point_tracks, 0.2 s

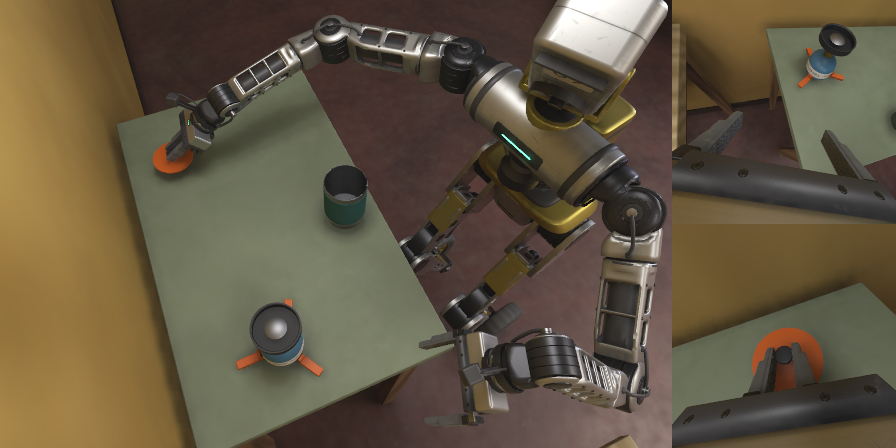R -411 -180 1143, -74 49 46, -27 -84 48, 22. L 156 260 753, -65 36 67, 1 -87 49, 110. Base. Camera 961, 0 -49 -87
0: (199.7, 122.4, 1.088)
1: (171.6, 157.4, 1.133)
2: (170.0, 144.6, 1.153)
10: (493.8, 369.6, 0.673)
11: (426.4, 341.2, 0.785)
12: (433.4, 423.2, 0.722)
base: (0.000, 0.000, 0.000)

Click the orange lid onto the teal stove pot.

0: (212.0, 114.6, 1.075)
1: (183.6, 149.7, 1.121)
2: (181.9, 143.8, 1.130)
10: (493.9, 369.4, 0.673)
11: (426.5, 341.0, 0.785)
12: (433.5, 423.2, 0.722)
